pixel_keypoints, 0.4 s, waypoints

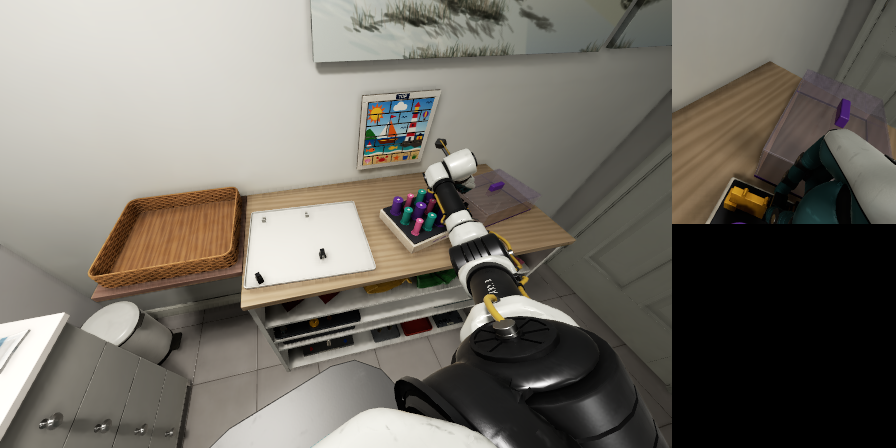R 406 -128 866, -14 41 90, 91 -31 29, 1, tips 15 36 124, 16 60 125, 7 45 63, -10 43 56, -22 42 51. Base. Head -29 46. Camera 640, 0 -69 -73

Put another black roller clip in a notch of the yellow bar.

R630417503606449501612445504t500498500i500502500m500500500r500500500l501499501
